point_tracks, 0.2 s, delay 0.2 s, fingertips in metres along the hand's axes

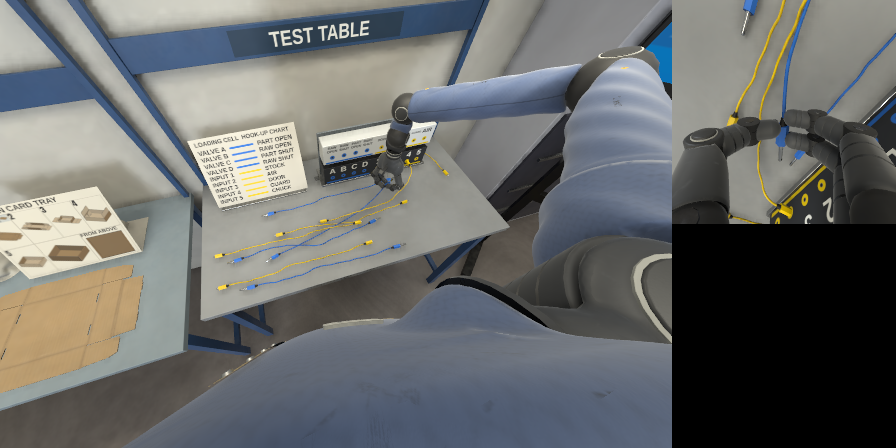R 223 -173 1014, 2 52 85, -74 -57 36, 4, tips 0 -15 159, 15 9 160, -15 12 161. Base. Head -17 57. Camera 842, 0 -53 -84
0: (389.4, 165.1, 0.912)
1: (386.4, 186.1, 1.010)
2: (382.2, 183.5, 1.018)
3 thumb: (0.000, -0.015, 0.159)
4 index: (0.015, 0.009, 0.160)
5 middle: (-0.015, 0.012, 0.161)
base: (0.000, 0.000, 0.000)
head: (-0.299, 1.001)

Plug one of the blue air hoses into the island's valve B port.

0: (373.0, 162.7, 0.884)
1: (371.9, 183.5, 0.985)
2: (367.4, 182.7, 0.988)
3 thumb: (0.000, 0.006, 0.144)
4 index: (0.015, -0.008, 0.150)
5 middle: (-0.015, -0.008, 0.148)
head: (-0.297, 1.000)
